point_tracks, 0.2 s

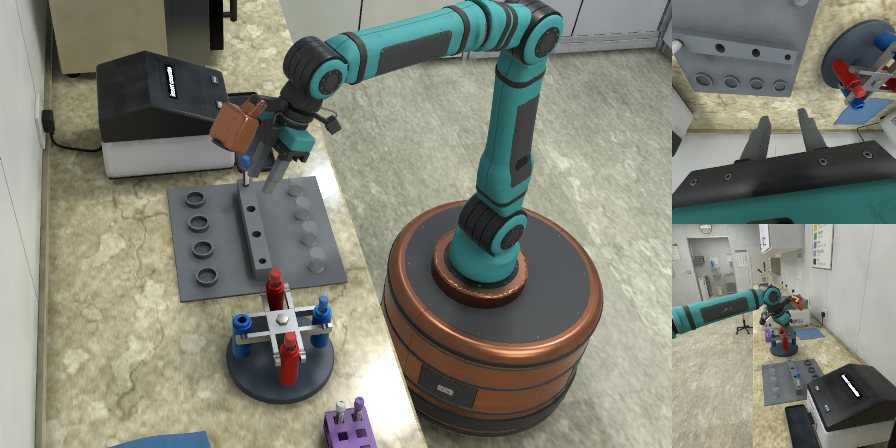R -131 -80 1495, -43 80 43, 57 61 -55, 38. Camera 1225, 8 -71 -70
0: (288.6, 120.3, 1.443)
1: (252.5, 168.4, 1.511)
2: (269.7, 187.4, 1.479)

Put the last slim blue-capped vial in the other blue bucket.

0: (282.8, 107.8, 1.500)
1: (248.3, 152.8, 1.571)
2: (262.3, 171.6, 1.537)
